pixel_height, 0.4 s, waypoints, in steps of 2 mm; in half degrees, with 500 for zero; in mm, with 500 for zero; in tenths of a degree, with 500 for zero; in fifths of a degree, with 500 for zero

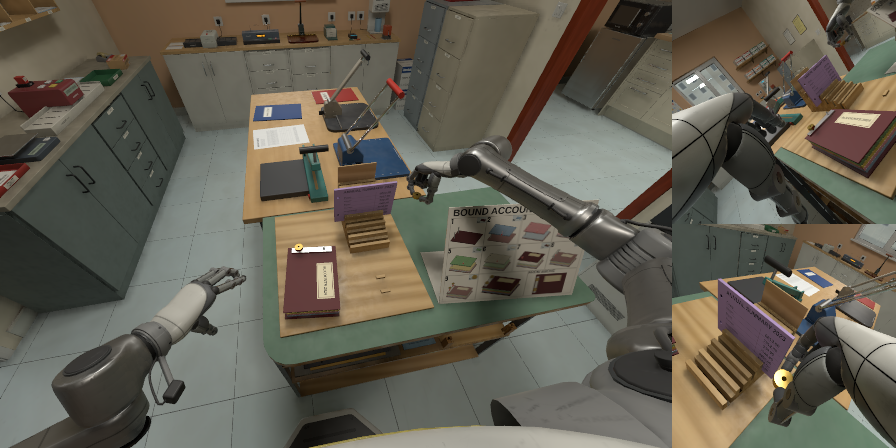R 247 532 592, -23 97 -11, -53 -3 85, 11, tips 16 30 122, 18 67 124, 7 48 72, -11 45 64. L -241 539 246, 16 89 42, -32 45 -83, 104, tips 9 10 133, 25 -112 135, 6 -113 135, -11 -113 131. Base. Head -10 48. Camera 1603, 0 74 67, 100 0 0

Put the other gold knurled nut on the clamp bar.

R389208534498496501489t500507498i501493497m500501496r500501497 L225303532 B500500500 E499500
